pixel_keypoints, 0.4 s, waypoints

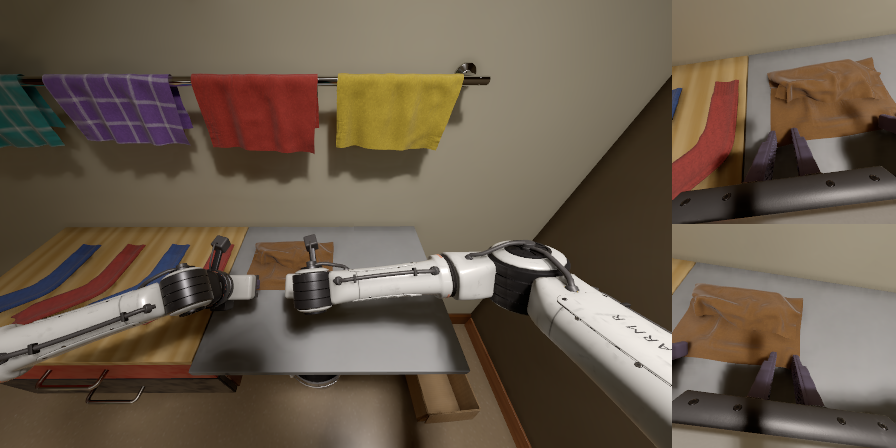R -37 159 604, 0 22 98, 100 0 0, 28. L -233 162 601, -1 23 97, 100 -1 1, 27. Base. Head 0 42. Camera 1300, 0 -74 -67

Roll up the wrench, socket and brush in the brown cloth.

R482590508479588506492587506 L393594507421590505407591505 B500500500
